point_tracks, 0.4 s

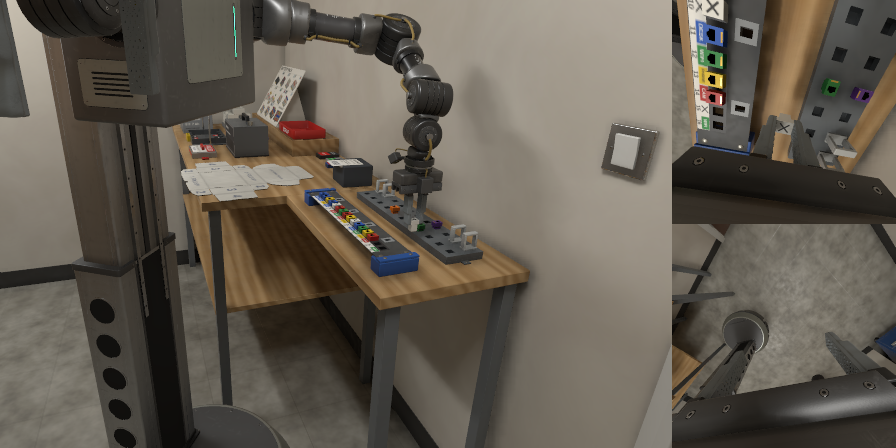R -161 -90 298, -3 93 37, -24 35 -91, 110. L 189 -13 1126, -3 93 37, 93 -11 35, 22. Base. Camera 479, 3 -93 -37
0: (48.6, -144.1, 0.254)
1: (146.2, 76.6, 0.357)
2: (-6.1, 93.3, 0.239)
10: (417.3, 169.7, 1.082)
11: (419.9, 216.6, 1.134)
12: (405.0, 218.4, 1.119)
base: (0.000, 0.000, 0.000)

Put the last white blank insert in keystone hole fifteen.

0: (48.1, -145.1, 0.253)
1: (146.1, 76.3, 0.356)
2: (-6.7, 92.8, 0.239)
10: (386.2, 175.8, 1.036)
11: (388.5, 224.7, 1.087)
12: (376.2, 226.2, 1.075)
